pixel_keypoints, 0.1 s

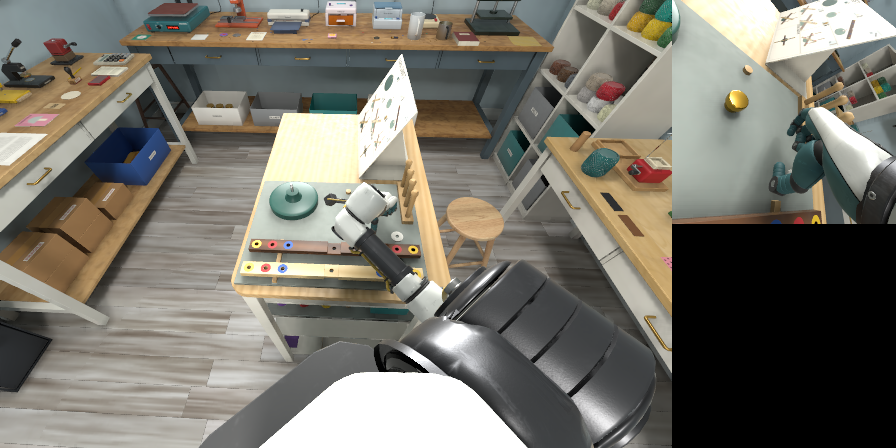R 126 -12 807, 20 61 76, 31 -78 54, 29, tips 16 17 107, 16 78 107, 6 43 74, -10 40 66, -21 39 59. Base. Head -37 52. Camera 668, 0 -62 -78

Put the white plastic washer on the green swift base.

R539453487537505489543488487t499499501i499500501m500499501r500500500l500500500 B500500500
